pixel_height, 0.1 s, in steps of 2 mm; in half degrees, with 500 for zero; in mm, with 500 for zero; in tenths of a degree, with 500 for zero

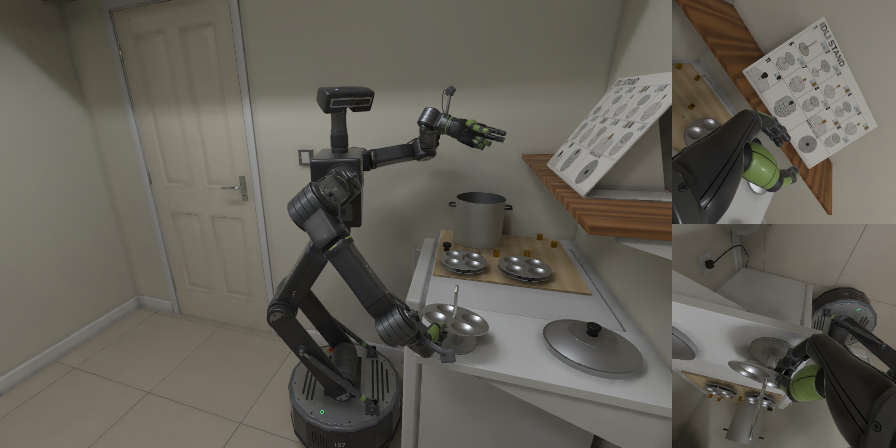R 235 519 684, 71 2 71, -11 99 8, 0, tips 15 44 123, 23 55 125, 6 57 123, -11 43 56, -22 41 51. L 464 104 1028, 27 11 -96, -90 -32 -30, 38, tips 15 -20 124, 24 -74 125, 6 -74 126, -10 -40 67, -21 -39 60. Base. Camera 1450, -1 34 94, 100 4 0

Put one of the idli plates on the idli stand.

R441332457499501500500t505526486i497485494m499492497r501499500l501499501 L493133673500500500501t500500500i500500500m500500500l500500500 B500500500
